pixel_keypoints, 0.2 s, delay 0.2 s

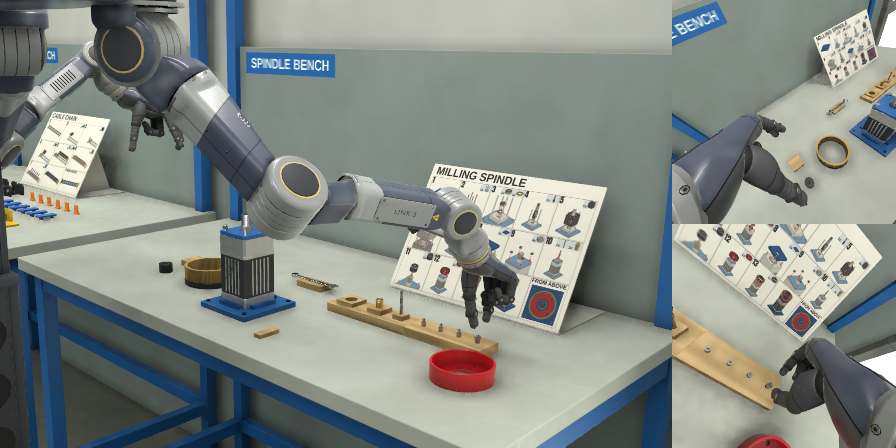R 254 164 1396, -1 97 23, 70 -16 70, 12, tips 15 28 125, 15 65 126, 6 44 74, -10 41 66, -22 39 60. L -414 -182 1827, 16 98 -8, -86 10 -50, 96, tips 15 8 124, 24 -102 126, 6 -102 125, -10 -40 66, -21 -40 59. Base. Camera 1382, 1 -98 -22

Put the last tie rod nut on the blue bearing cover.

R645540500637641502645635499t500500500i499501500m500500500r500500499l500500500 L313305500298382501343379499t500500500i500501500m500499500r500499499l499500500 B500500500
